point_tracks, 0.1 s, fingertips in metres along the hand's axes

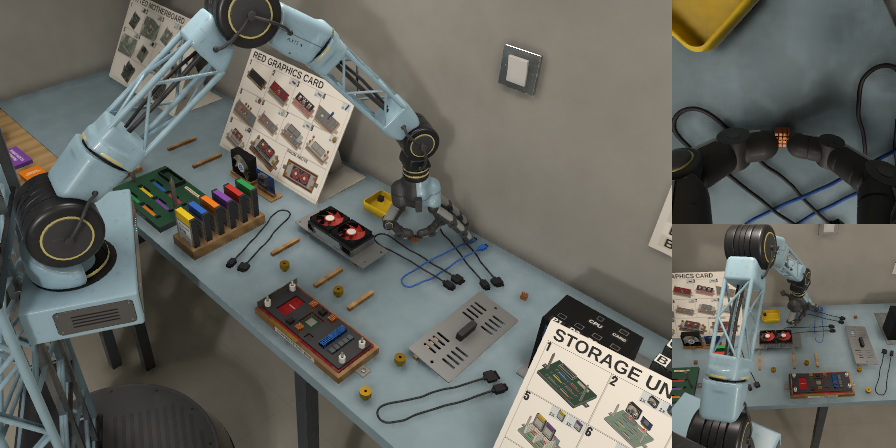R 192 30 1556, 7 79 61, 100 -7 -3, 7, tips 0 -17 158, 30 122 159, 0 13 160, -30 122 159. Base. Camera 983, 0 -79 -61
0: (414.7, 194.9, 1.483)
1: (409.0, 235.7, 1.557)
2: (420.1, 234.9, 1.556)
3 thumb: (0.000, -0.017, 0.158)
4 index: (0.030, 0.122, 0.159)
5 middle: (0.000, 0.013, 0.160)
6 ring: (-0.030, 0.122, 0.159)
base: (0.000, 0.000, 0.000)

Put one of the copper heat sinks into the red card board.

0: (414.8, 194.4, 1.482)
1: (410.5, 235.2, 1.556)
2: (418.8, 234.6, 1.555)
3 thumb: (0.000, -0.015, 0.157)
4 index: (0.030, 0.114, 0.165)
5 middle: (0.000, 0.008, 0.158)
6 ring: (-0.030, 0.114, 0.165)
